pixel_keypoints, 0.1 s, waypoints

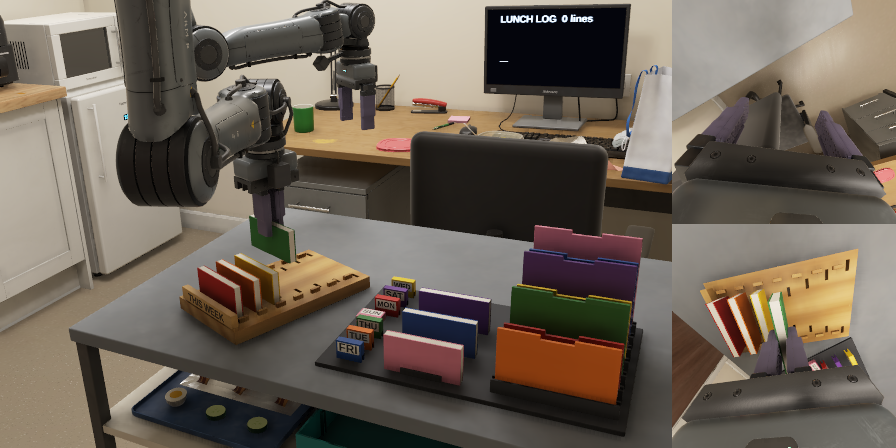R -108 4 1206, 4 93 36, 76 -27 59, 13. L 45 -228 1587, 4 93 36, -42 -31 85, 94. Base. Camera 1410, -4 -93 -36

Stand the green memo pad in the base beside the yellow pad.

R430418508428524509442517507 L518260500 B500500500
